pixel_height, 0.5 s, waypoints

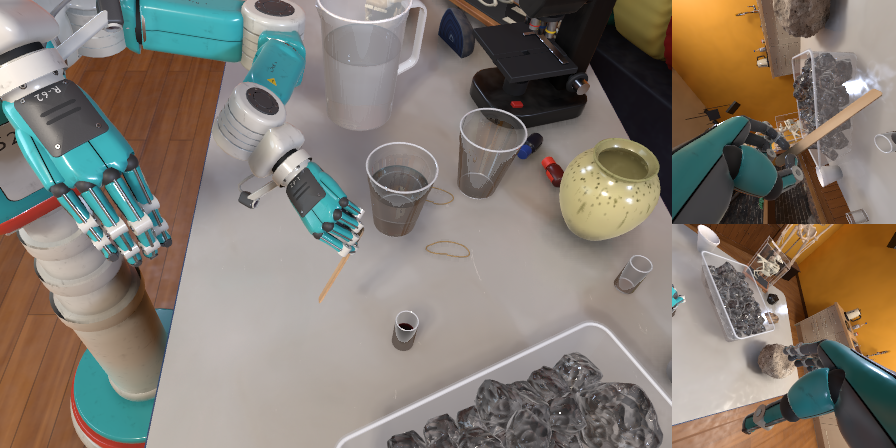R -139 273 237, 0 100 0, 71 0 -70, 63, tips 10 -8 81, 14 69 82, 3 70 83, -8 70 80, -19 69 68. L 26 438 339, 73 68 -4, -16 23 96, 1, tips 11 -23 72, 12 -39 72, 4 -29 44, -7 -27 39, -14 -27 35. Camera 638, 1 77 64, 100 -1 0

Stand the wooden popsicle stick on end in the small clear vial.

R123208365 L410247199514534478499t500497497i501504498m500499499r500500500l500500500
